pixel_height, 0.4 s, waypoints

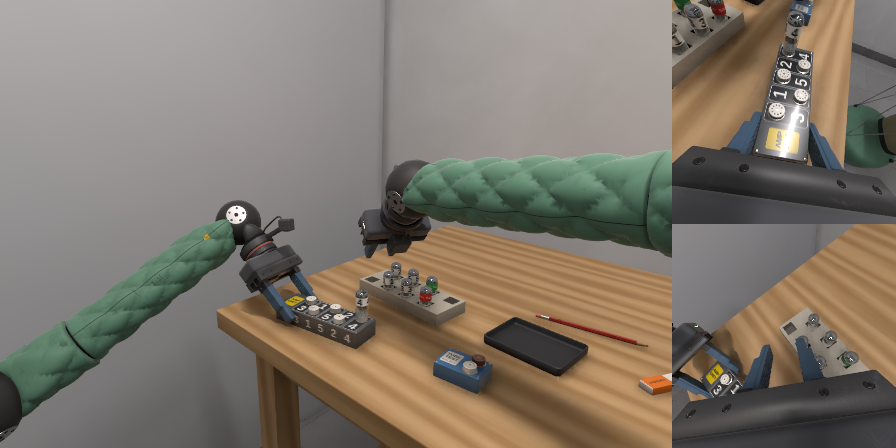R 80 300 825, -18 71 68, 97 1 24, 33. L -69 397 780, 60 66 -45, -60 0 -80, 60. Camera 417, 0 29 96, 100 1 0

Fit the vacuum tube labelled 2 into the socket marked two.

R384244114496564500500 L301312011500501501490
